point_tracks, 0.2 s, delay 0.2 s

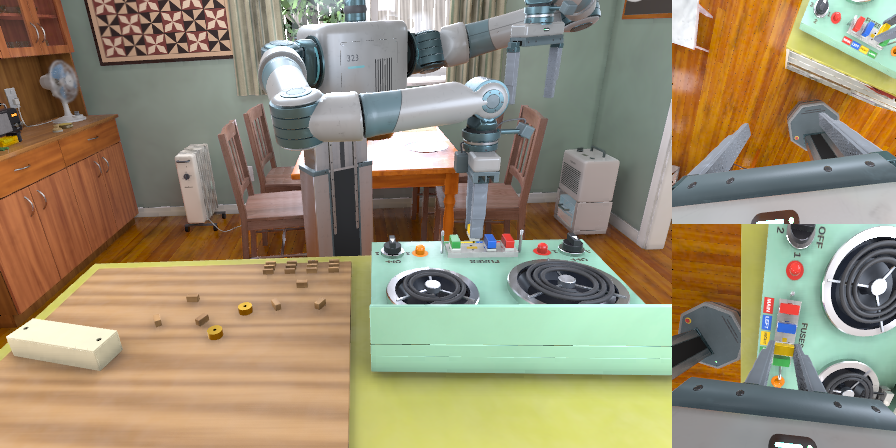R 284 7 911, 5 91 40, -8 40 -91, 34. L 485 -321 1108, 5 91 40, -88 23 -41, 128. Base. Camera 507, -5 -91 -40
0: (477.3, 170.4, 0.863)
1: (470.3, 221.3, 0.936)
2: (475.7, 232.2, 0.886)
10: (535.1, 43.1, 1.060)
11: (507.5, 98.3, 1.078)
12: (549.3, 91.6, 1.139)
base: (0.000, 0.000, 0.000)

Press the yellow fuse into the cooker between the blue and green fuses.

0: (476.6, 179.1, 0.869)
1: (470.4, 230.0, 0.938)
2: (474.2, 239.2, 0.897)
10: (535.2, 43.1, 1.060)
11: (507.5, 98.2, 1.078)
12: (549.2, 91.5, 1.138)
